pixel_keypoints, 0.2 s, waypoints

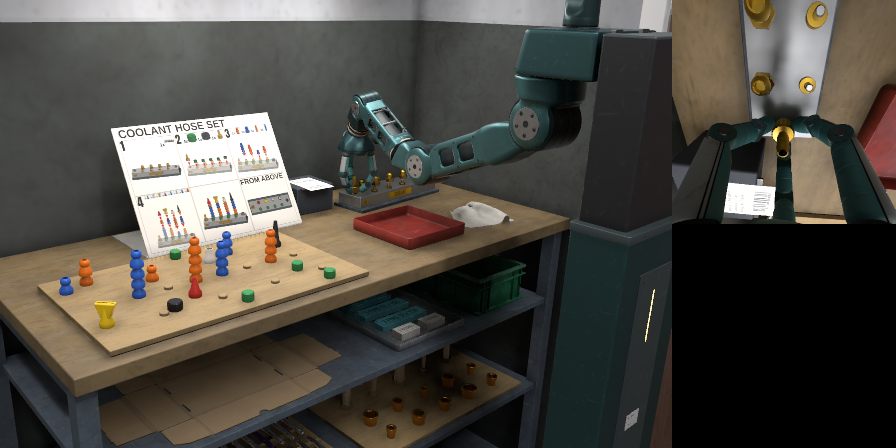R 52 -103 1901, -2 95 31, 30 30 -90, 24, tips 0 -21 153, 17 10 153, -17 10 153. Base. Camera 548, 2 -95 -31

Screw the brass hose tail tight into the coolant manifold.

R519378500517440496519444504t500527485i471483478m530483478 B500500500
